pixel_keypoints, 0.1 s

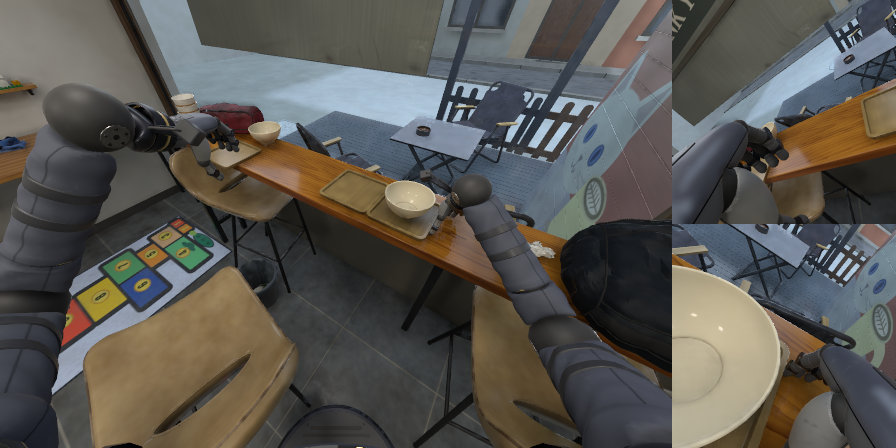R 316 -10 684, -11 65 76, 61 -55 56, 96, tips 15 -9 123, 20 97 126, 4 106 126, -12 107 122, -28 105 102. L -236 -136 480, 8 40 91, -20 90 -38, 60, tips 15 -9 124, 21 -85 125, 4 -84 125, -12 -85 122, -28 -87 109. Base. Head 0 45. Camera 1495, 0 -71 -71

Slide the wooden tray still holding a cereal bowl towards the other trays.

R609444520585503523597475514t502502501i502499500m500500500 L352332500381429498397380503t500500500i500500500m500500500r500500500l500500500 B500500500
